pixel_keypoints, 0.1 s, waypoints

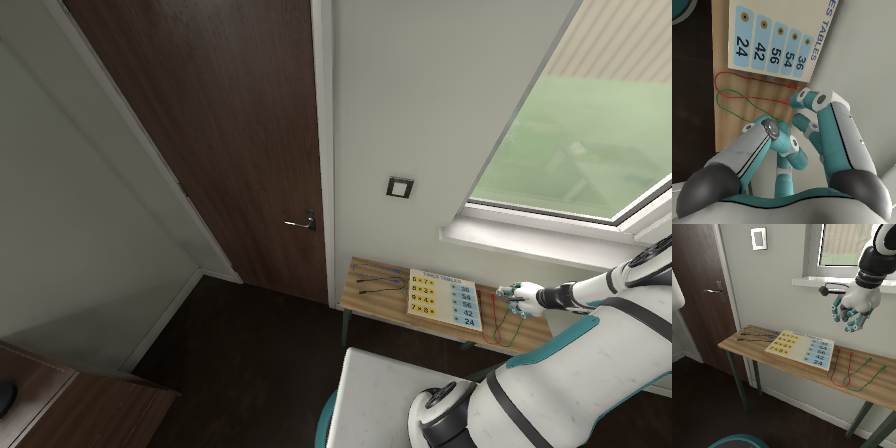R 630 276 821, -4 33 94, 80 -56 23, 28, tips 0 28 100, 23 -8 147, 11 15 147, -11 15 147, -23 -8 147. Base. Camera 1017, 0 -67 -74

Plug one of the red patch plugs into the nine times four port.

R699611506664615507676604505t500500500i500500500m500501499r500501499l500500500 B500500500
